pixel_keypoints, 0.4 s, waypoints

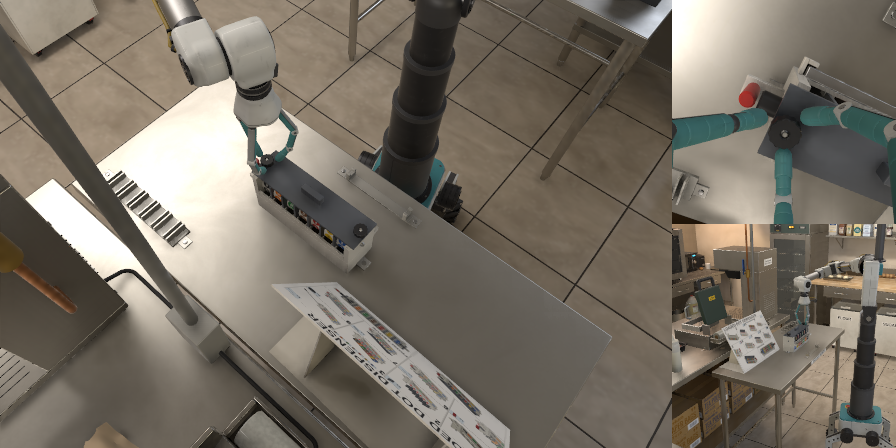R -140 -131 1058, -1 48 88, 70 63 -34, 33, tips 0 -22 199, 20 11 199, -20 11 200. Base. Camera 998, 1 -48 -88

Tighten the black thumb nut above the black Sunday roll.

R424345500417397496444408505t500499500i500500500m500500500 B500500500
